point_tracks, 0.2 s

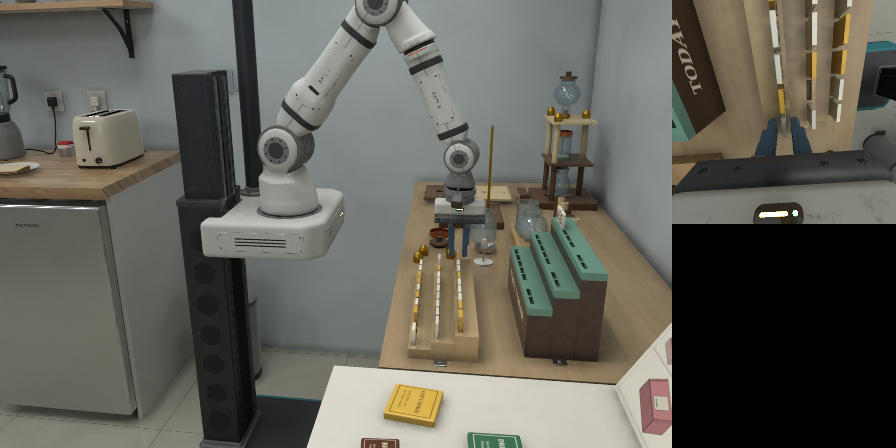R 283 62 1384, 3 95 31, -98 -3 18, 18. Base. Camera 577, -3 -95 -31
0: (459.0, 199.9, 1.346)
1: (465.5, 250.0, 1.380)
2: (448.8, 249.4, 1.387)
base: (0.000, 0.000, 0.000)

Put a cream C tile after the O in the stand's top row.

0: (458.9, 202.5, 1.348)
1: (465.4, 252.5, 1.382)
2: (448.7, 251.9, 1.389)
